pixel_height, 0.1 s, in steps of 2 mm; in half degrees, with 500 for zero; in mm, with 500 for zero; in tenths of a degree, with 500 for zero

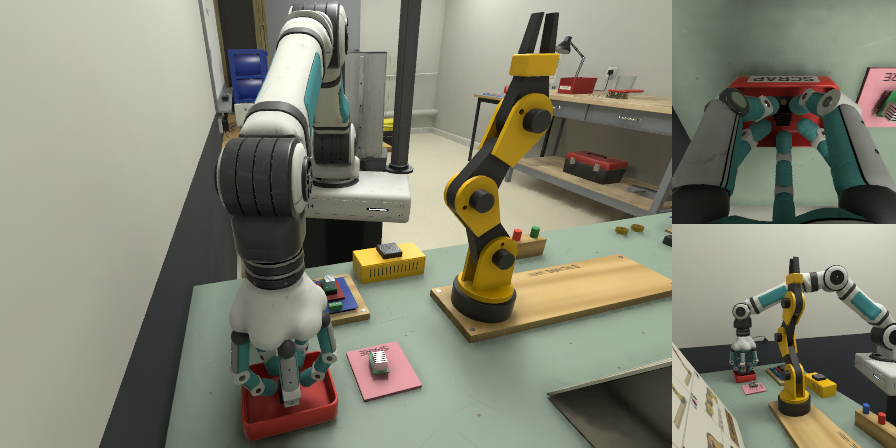R -63 347 292, 0 100 0, 78 0 -63, 29, tips 0 -22 146, 22 -7 146, 13 18 146, -13 18 146, -21 -7 146. Base. Camera 1188, 0 44 90, 100 1 0

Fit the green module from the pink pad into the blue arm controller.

R295351437500502500500t500500500i499500500m500500500r500500500l500500500 B500500500
